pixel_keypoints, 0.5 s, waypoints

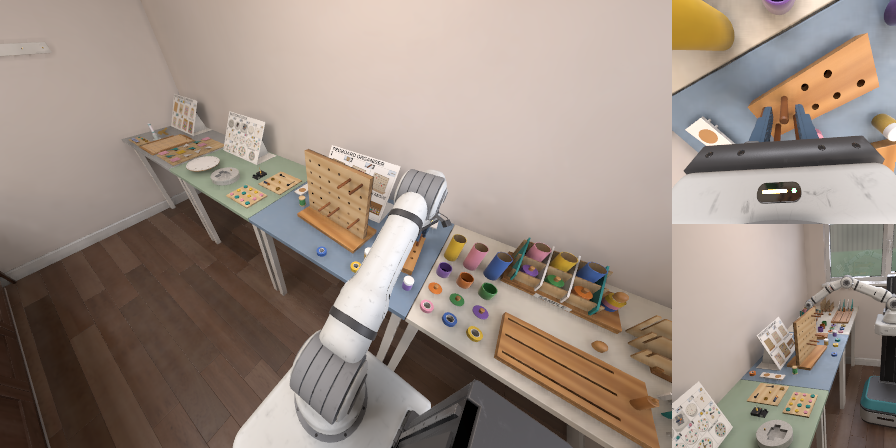R 369 54 981, 1 74 67, -84 37 -40, 32. Base. Head -51 42. Camera 790, 0 -74 -67

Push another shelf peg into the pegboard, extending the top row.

R589490509586516509578523509 B500500500
